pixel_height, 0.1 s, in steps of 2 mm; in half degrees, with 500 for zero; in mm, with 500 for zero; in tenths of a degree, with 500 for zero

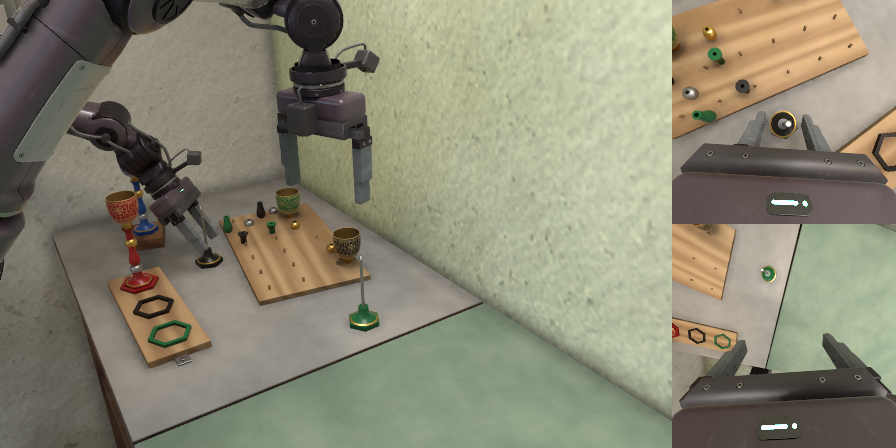R -31 295 773, 0 100 0, 76 0 -65, 110. L -291 533 1129, 51 86 -8, -15 0 -99, 51. Base. Camera 1406, -3 42 91, 100 6 0

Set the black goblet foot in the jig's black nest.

R325183556 L206245429500500500500 B500500500
